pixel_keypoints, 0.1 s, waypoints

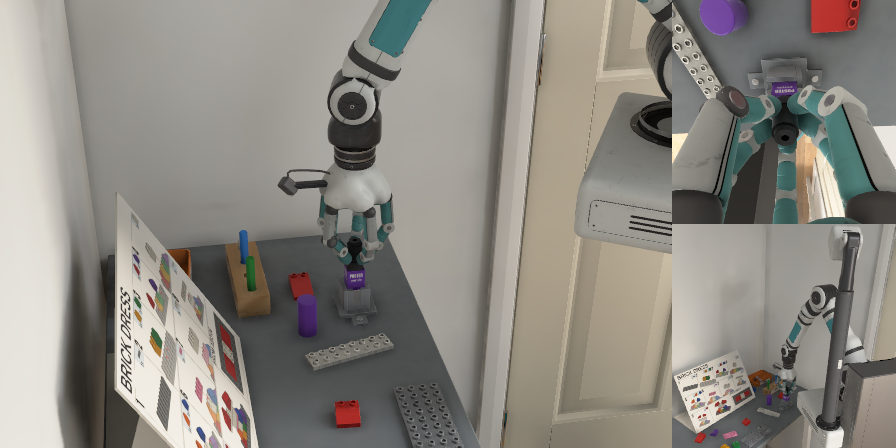R 29 40 1556, 1 87 49, 73 -34 59, 21, tips 0 -18 146, 19 -7 146, 15 12 147, -7 17 146, -17 -2 146. Base. Camera 1669, 0 -87 -50

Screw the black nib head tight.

R517418495504535492531515498t500491500i508498500m503509500r492506500l491494500 B500500500
